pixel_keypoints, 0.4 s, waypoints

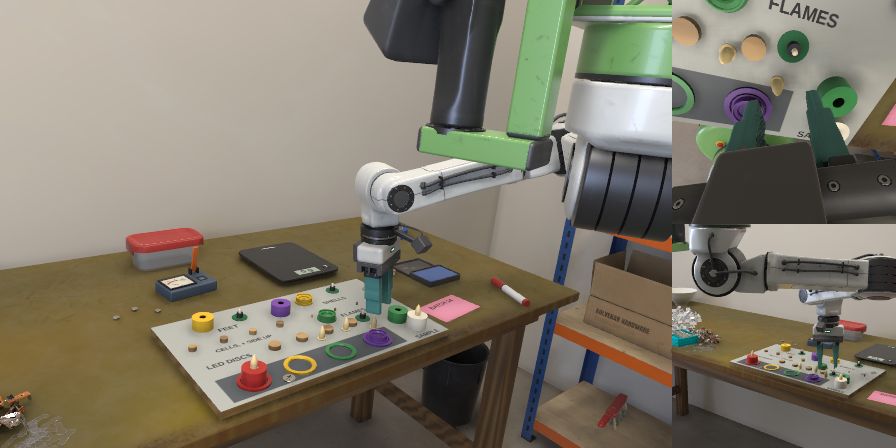R 80 146 1003, 1 96 29, 45 -27 85, 39. Camera 1234, 7 -95 -29

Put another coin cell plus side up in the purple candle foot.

R526508608536596608537580601
